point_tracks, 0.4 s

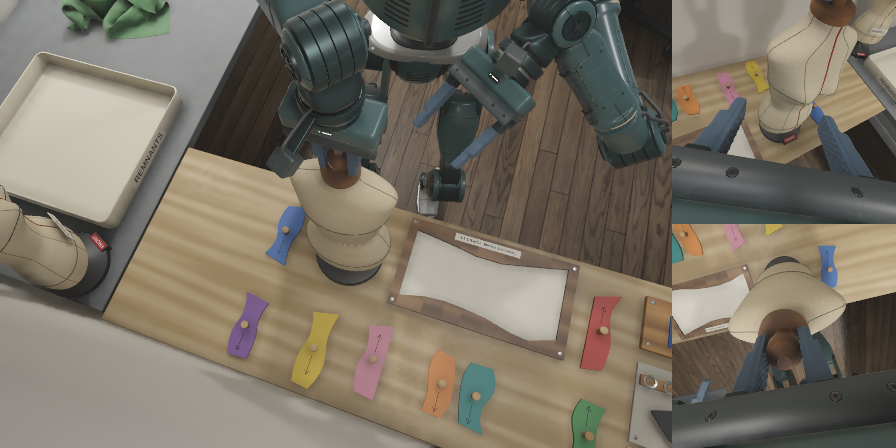R 4 -82 580, 7 34 94, -94 -30 18, 30. L 152 -122 643, -63 65 43, -58 -76 31, 76. Base. Camera 940, -6 -34 -94
0: (331.3, 106.1, 0.467)
1: (356.3, 165.6, 0.575)
2: (320.4, 155.0, 0.584)
10: (504.9, 72.8, 0.592)
11: (418.7, 116.3, 0.658)
12: (461.6, 162.2, 0.628)
base: (0.000, 0.000, 0.000)

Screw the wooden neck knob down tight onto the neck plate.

0: (330.3, 105.3, 0.468)
1: (341.9, 170.6, 0.574)
2: (333.5, 147.6, 0.587)
10: (504.6, 72.2, 0.592)
11: (418.5, 115.8, 0.658)
12: (461.4, 161.7, 0.628)
